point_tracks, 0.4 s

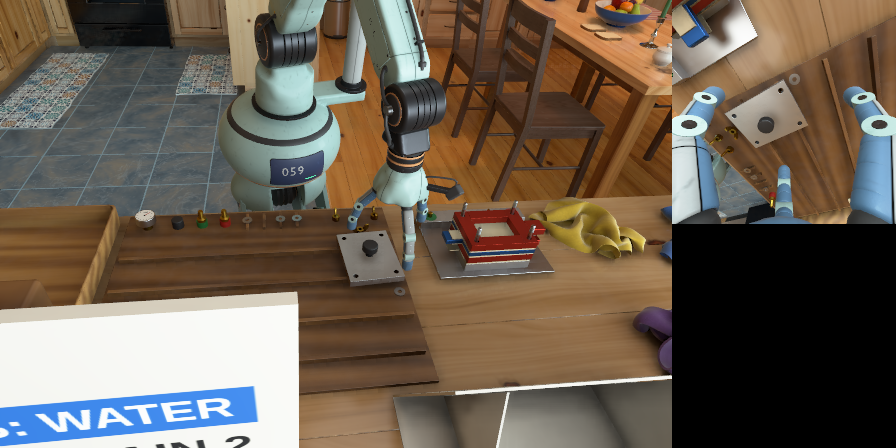R 105 17 854, -4 77 63, -74 40 -53, 142, tips 0 -79 147, 68 40 146, -68 40 147. Base. Camera 681, 5 -77 -63
0: (400.9, 177.7, 0.778)
1: (421.0, 214.8, 0.897)
2: (361.0, 251.4, 0.811)
3: (0.000, -0.079, 0.147)
4: (0.068, 0.040, 0.146)
5: (-0.068, 0.040, 0.147)
base: (0.000, 0.000, 0.000)

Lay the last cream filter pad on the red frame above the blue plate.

0: (336.5, 196.2, 0.754)
1: (358.1, 227.5, 0.882)
2: (305.9, 277.0, 0.777)
5: (-0.069, 0.040, 0.147)
